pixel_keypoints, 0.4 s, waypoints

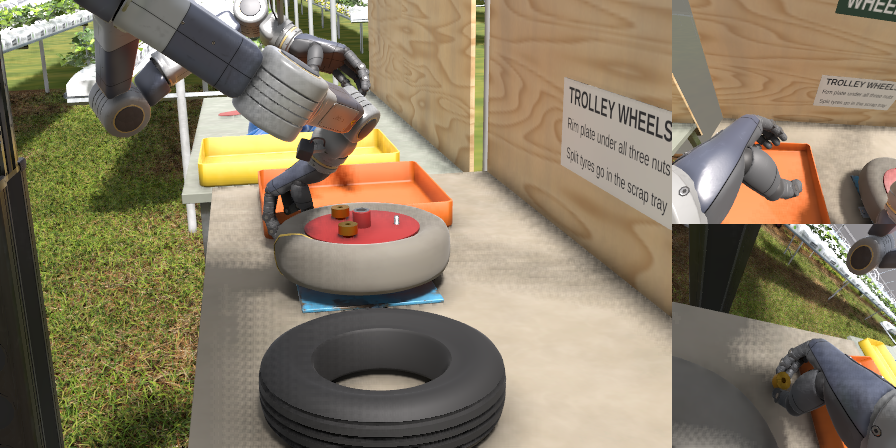R -76 18 1421, 3 96 30, -88 -12 46, 19, tips 15 31 124, 24 65 125, 6 64 124, -10 42 56, -22 42 51. L 14 -246 1558, 32 87 -38, -92 20 -34, 63, tips 15 -8 124, 21 -86 125, 4 -86 125, -12 -87 122, -28 -89 109. Base. Camera 457, -3 -96 -29

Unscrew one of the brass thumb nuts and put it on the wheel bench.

R450423503461529505448525501t504526490i497484494m501488495r499501499l500500500 L486222500484304500528294501t500500500i500500500m500500500l500500500 B500500500
